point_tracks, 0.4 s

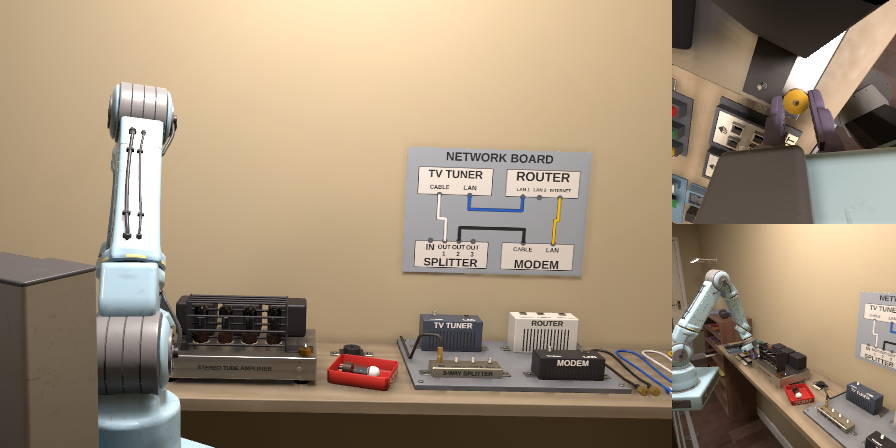R -354 242 1441, 32 86 40, 61 14 -78, 24. Base. Camera 546, 3 -99 -15
0: (135.4, 293.8, 1.393)
1: (156.2, 339.4, 1.459)
2: (165.4, 345.2, 1.424)
base: (0.000, 0.000, 0.000)

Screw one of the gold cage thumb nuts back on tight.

0: (137.3, 281.1, 1.407)
1: (160.3, 328.4, 1.463)
2: (164.4, 330.8, 1.447)
